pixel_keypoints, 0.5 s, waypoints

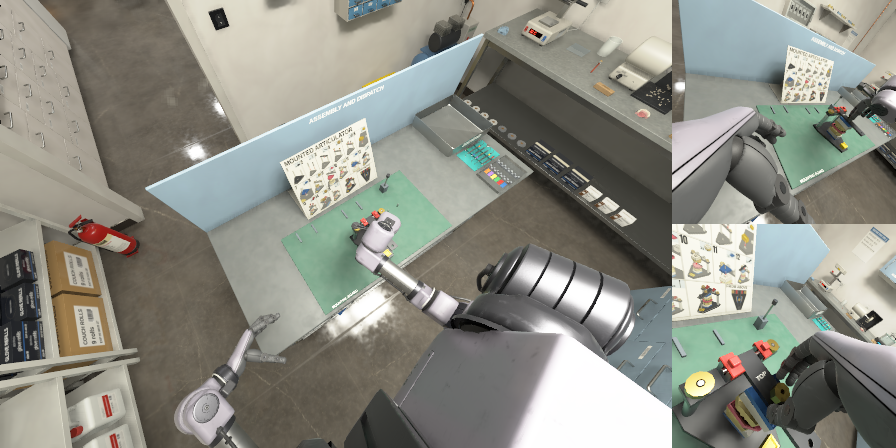R 173 20 865, 3 38 92, 55 -78 31, 33, tips 15 23 124, 23 70 125, 5 71 125, -11 40 66, -27 37 60. L -165 325 641, 82 8 57, 32 76 -57, 96, tips 15 12 123, 26 -105 124, 5 -106 125, -16 -106 122, -40 -102 103. Base. Head -48 66. Camera 962, 0 -41 -91

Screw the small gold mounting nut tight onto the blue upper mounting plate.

R551488497549516496539497500t500500500i500500500m500500500r500500500l500500499 L397682501i500500500m500500500 B500500500
